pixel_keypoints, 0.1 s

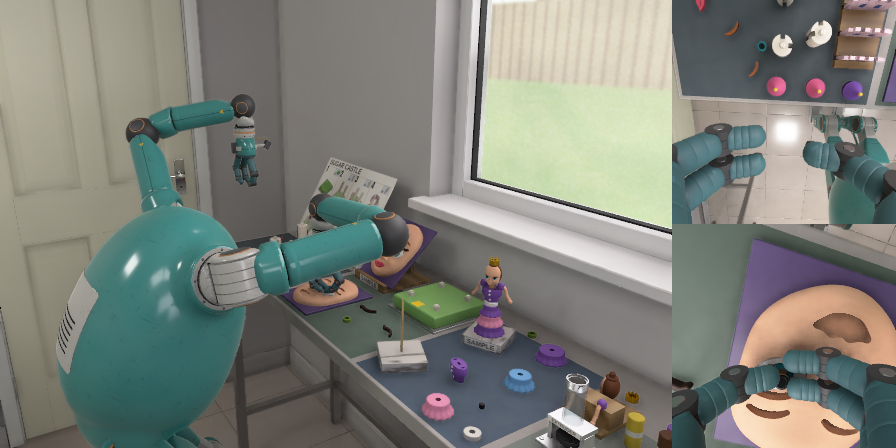R -30 180 1582, 1 95 30, -76 -18 62, 3, tips 0 -12 130, 12 8 130, -12 9 131. L -267 -117 1779, 1 95 30, 50 25 -83, 26, tips 0 22 129, 12 -21 130, -12 -21 130. Base. Camera 675, -1 -95 -30

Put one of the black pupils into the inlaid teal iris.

R487537500490600502486599499t500501500i500500500m500500499 L409382500413443502410439498t500500500i500500500m500500500 B500500500
